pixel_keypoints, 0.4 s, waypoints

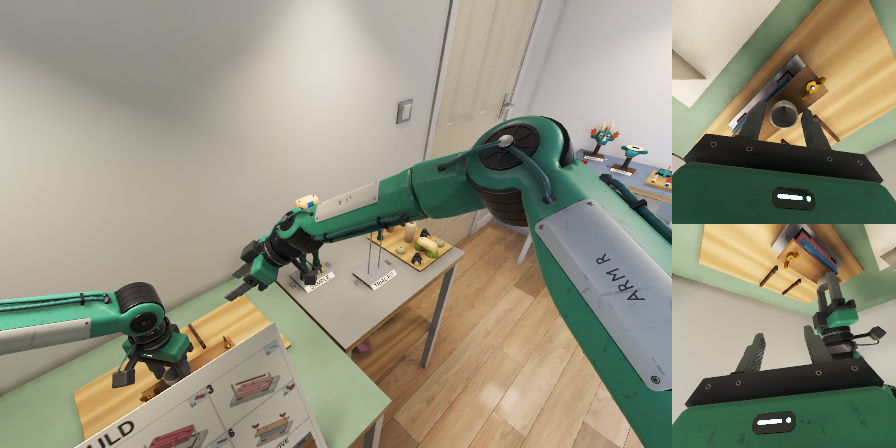R -217 129 670, -74 56 37, 2 57 -82, 56. L -346 321 660, 0 83 56, -98 -10 15, 52. Base. Camera 1485, 0 -82 -57

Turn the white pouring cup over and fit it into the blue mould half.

R436544500403569500395607500 L312650461316703466348711465 B500500500
